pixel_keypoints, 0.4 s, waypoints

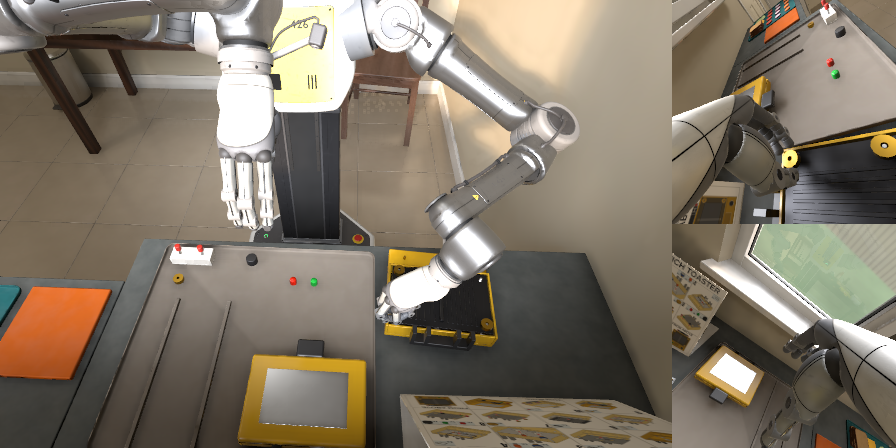R -94 -51 553, 0 64 77, -4 77 -64, 104, tips 9 -10 133, 25 112 135, 7 113 135, -11 113 131. L 133 180 835, 2 63 78, 96 -22 16, 26, tips 15 -29 134, 26 -72 135, 7 -71 135, -11 -44 67. Base. Camera 836, 0 -64 -77

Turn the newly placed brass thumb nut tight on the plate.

R417333500 L569581504565612517558643488t499500500i500500500m500500500r500501503 B500500500
